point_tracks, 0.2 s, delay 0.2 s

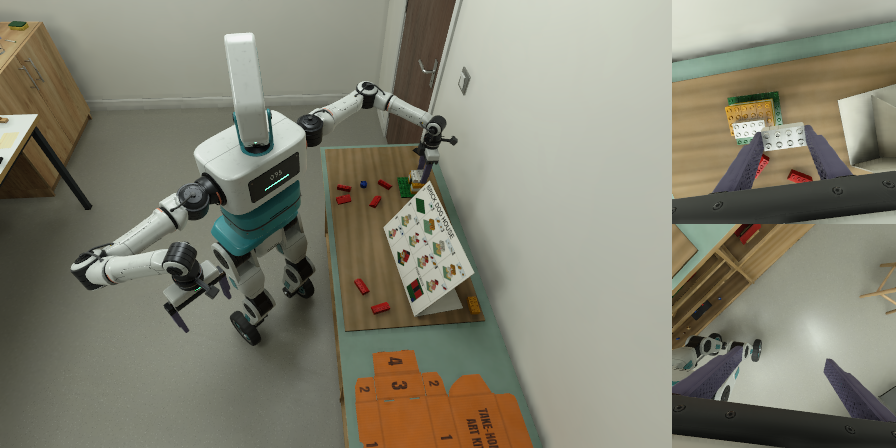R -358 239 1079, -3 62 78, -69 55 -47, 128. L 371 -212 1684, -4 63 78, 7 78 -62, 62. Base. Camera 1336, 3 -62 -78
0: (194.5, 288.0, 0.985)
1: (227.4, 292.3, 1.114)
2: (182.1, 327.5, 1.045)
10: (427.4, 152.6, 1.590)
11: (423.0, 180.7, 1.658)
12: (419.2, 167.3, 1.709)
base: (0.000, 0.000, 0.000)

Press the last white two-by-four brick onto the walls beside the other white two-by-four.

0: (194.4, 287.9, 0.985)
1: (227.3, 292.2, 1.114)
2: (181.9, 327.4, 1.045)
10: (430.4, 146.0, 1.650)
11: (426.0, 172.6, 1.721)
12: (422.9, 161.4, 1.766)
